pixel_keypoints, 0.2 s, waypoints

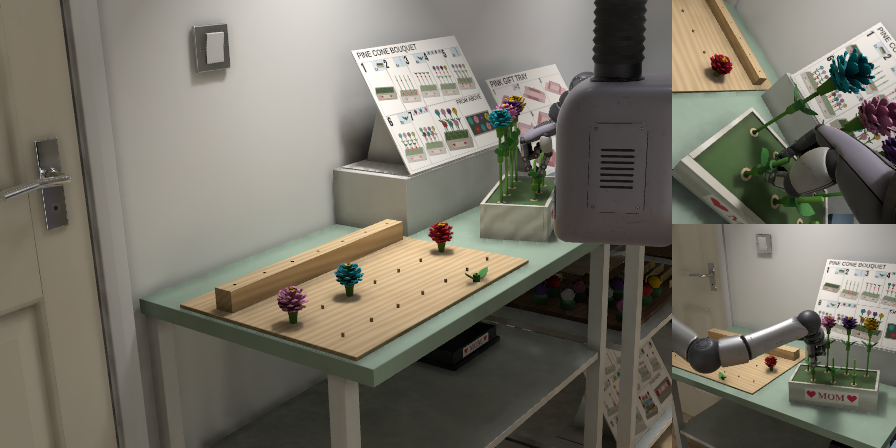R 422 -114 1852, 2 96 29, -92 -10 39, 2, tips 13 27 104, 14 45 106, 6 37 53, -8 36 47. Base. Camera 1311, -5 -96 -27

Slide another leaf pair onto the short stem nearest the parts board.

R698344502698428503691427501t501509498i501490497m500500500r500500500 B500500500
